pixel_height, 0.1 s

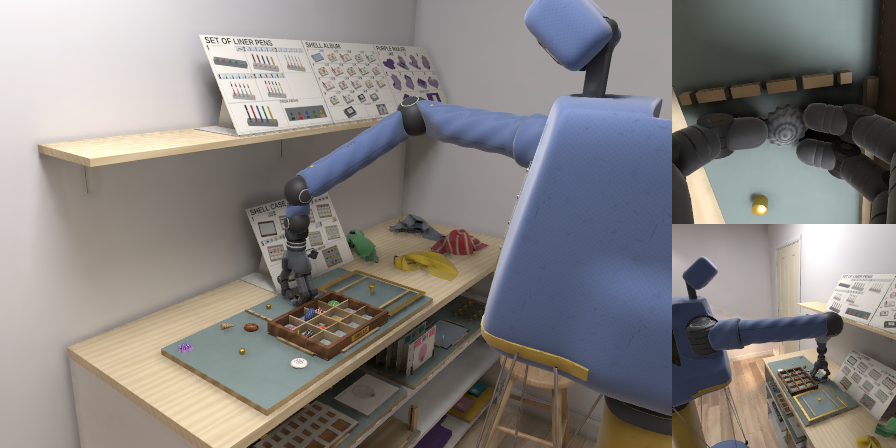R -104 749 1543, -1 100 0, 65 1 -76, 24, tips 0 -24 158, 15 24 160, -15 21 160. Base. Camera 772, 1 30 95, 100 -3 0

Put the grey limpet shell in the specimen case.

R290301023500488500497t500501500i500498499m500500500 B500500500
